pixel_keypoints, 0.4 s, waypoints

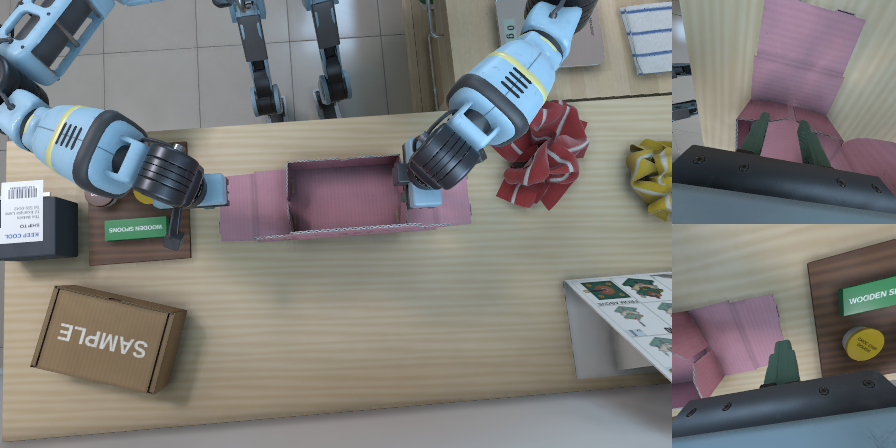R -238 -39 794, -2 13 99, -100 7 -3, 0. L 132 -73 802, -10 10 99, 6 99 -9, 40. Base. Camera 860, 2 -12 -99

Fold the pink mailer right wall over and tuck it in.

R358460589382475576369478576 L586423519569465517567423516 B500500500
